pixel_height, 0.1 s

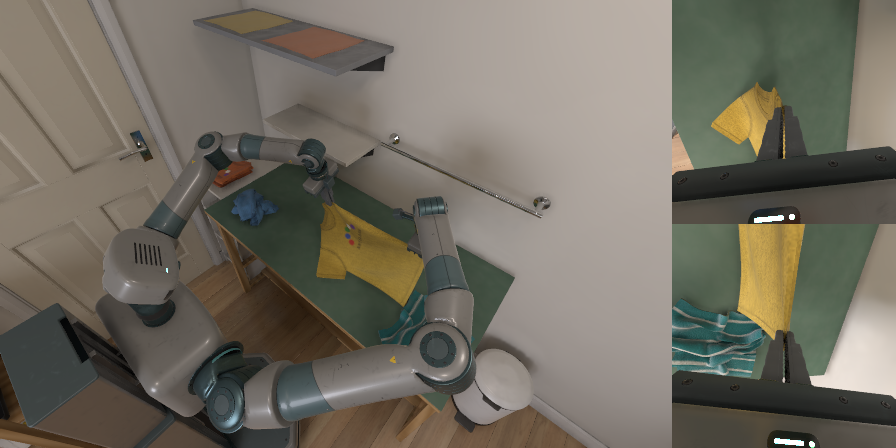R 291 754 582, 21 95 23, 60 -31 74, 4. L -11 755 824, 21 95 23, 59 -31 74, 4. Base. Camera 995, 1 73 68, 100 -2 0

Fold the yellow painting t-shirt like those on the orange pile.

R427245276508501493502 L331192275508501494502 B500500500
